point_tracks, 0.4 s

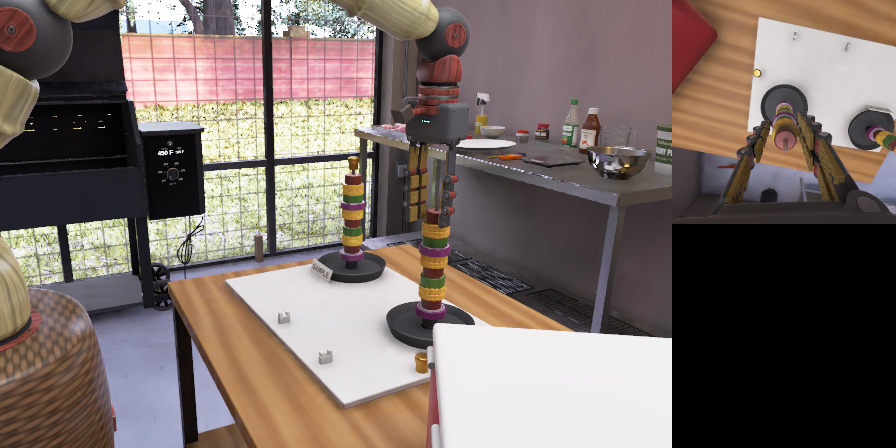R 157 -21 939, -2 96 29, -67 -23 71, 46. Camera 487, 1 -96 -29
0: (434.3, 138.3, 0.905)
1: (445.4, 214.6, 0.916)
2: (414.3, 206.3, 0.963)

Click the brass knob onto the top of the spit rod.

0: (417.0, 160.8, 0.860)
1: (428.5, 240.9, 0.871)
2: (398.0, 230.5, 0.919)
